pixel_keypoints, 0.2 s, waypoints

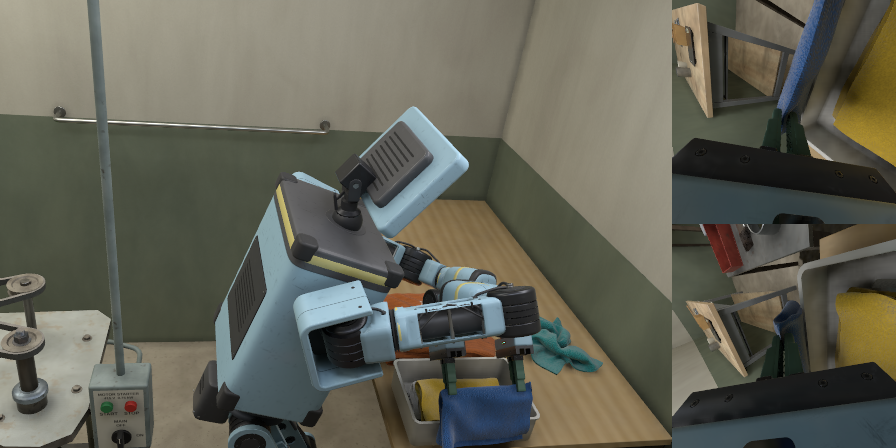R 273 395 1484, 7 96 -28, -22 29 93, 4. L 444 395 1514, 5 96 -29, -19 29 94, 9. Base. Camera 1981, 11 -87 -47

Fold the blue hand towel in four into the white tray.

R603664515611738518608739513 L669662515674734513678733518 B500500500
